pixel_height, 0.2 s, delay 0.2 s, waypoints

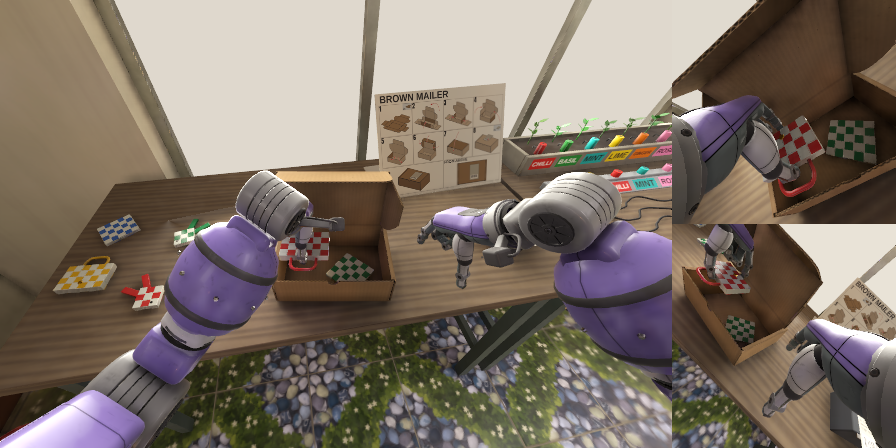R 191 389 300, 0 100 0, -43 0 90, 64, tips 15 -7 124, 15 101 125, 6 43 74, -10 40 66. L -64 416 360, 0 100 0, 0 0 -100, 41, tips 14 -9 124, 16 -85 125, 6 -45 63, -10 -43 56. Base. Head -1 45. Camera 531, 0 71 71, 100 0 0

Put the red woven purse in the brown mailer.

R439258142500499500500t500500500i500499501m500500500r500500500 L306242110500500500485t501487499i500513499m500500500r500501500 B501500500 E503500
